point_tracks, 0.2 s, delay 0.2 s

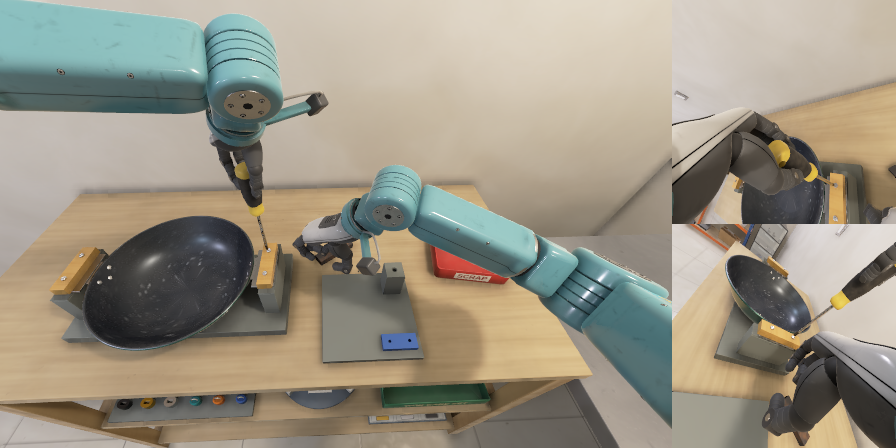R -23 79 530, 0 70 71, -90 -31 31, 23, tips 16 21 106, 17 73 108, 6 44 74. L -146 -66 454, 0 70 72, 68 52 -51, 23, tips 16 -26 124, 24 -64 126, 6 -63 125. Base. Head -3 46. Camera 577, 0 -70 -72
0: (320.8, 219.9, 0.444)
1: (333.2, 267.6, 0.524)
2: (313.6, 259.7, 0.537)
3: (0.016, 0.021, 0.106)
4: (0.017, 0.073, 0.108)
5: (0.006, 0.044, 0.074)
10: (226.7, 111.8, 0.368)
11: (254.2, 189.0, 0.443)
12: (240.9, 177.6, 0.465)
13: (0.016, -0.026, 0.124)
14: (0.024, -0.064, 0.126)
15: (0.006, -0.063, 0.125)
base: (0.000, 0.000, 0.000)
head: (-0.051, 0.798)

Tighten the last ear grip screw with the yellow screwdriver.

0: (320.9, 219.8, 0.444)
1: (333.2, 267.6, 0.523)
2: (313.6, 259.7, 0.537)
4: (0.017, 0.074, 0.108)
10: (224.7, 113.2, 0.365)
11: (254.2, 184.2, 0.452)
12: (237.1, 185.5, 0.450)
13: (0.018, -0.046, 0.118)
14: (0.022, -0.051, 0.122)
15: (0.006, -0.055, 0.122)
